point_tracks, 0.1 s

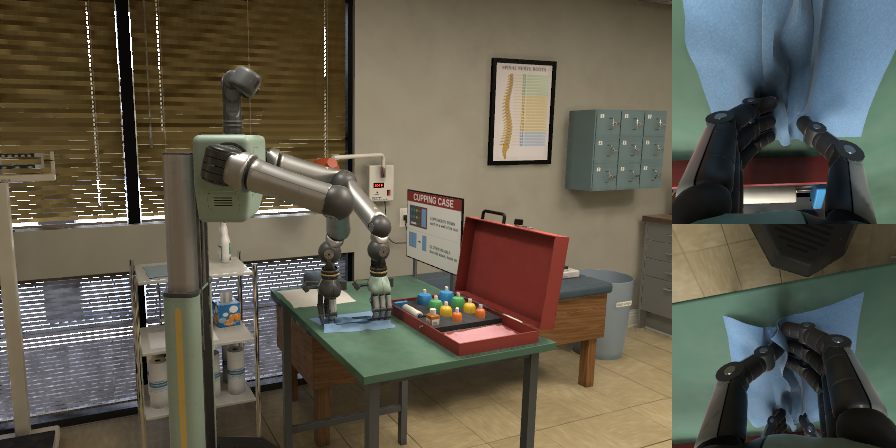R -21 323 1878, 0 98 17, -29 -17 94, 0, tips 0 -8 143, 23 6 145, 0 10 146, -23 5 145. L 146 318 1930, 1 99 17, -28 -16 95, 24, tips 0 24 146, 23 -16 146, 0 -17 146, -23 -17 146. Base. Camera 631, 0 -99 -15
0: (328.8, 284.2, 1.858)
1: (329.6, 319.5, 1.869)
2: (328.0, 317.6, 1.888)
3: (0.000, -0.008, 0.143)
4: (0.023, 0.006, 0.145)
5: (0.000, 0.010, 0.146)
6: (-0.023, 0.005, 0.145)
10: (377.3, 281.2, 1.909)
11: (374.9, 312.7, 1.951)
12: (379.3, 316.7, 1.909)
13: (0.000, 0.024, 0.146)
14: (0.023, -0.016, 0.146)
15: (0.000, -0.017, 0.146)
16: (-0.023, -0.017, 0.146)
base: (0.000, 0.000, 0.000)

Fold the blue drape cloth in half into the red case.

0: (329.1, 284.6, 1.855)
1: (329.9, 319.9, 1.867)
2: (328.2, 318.0, 1.886)
3: (0.000, -0.003, 0.141)
4: (0.023, 0.005, 0.144)
5: (0.000, 0.005, 0.145)
10: (377.5, 282.3, 1.906)
11: (375.9, 314.6, 1.939)
12: (378.7, 317.2, 1.912)
13: (0.000, 0.019, 0.145)
14: (0.023, -0.018, 0.147)
15: (0.000, -0.017, 0.145)
16: (-0.023, -0.018, 0.146)
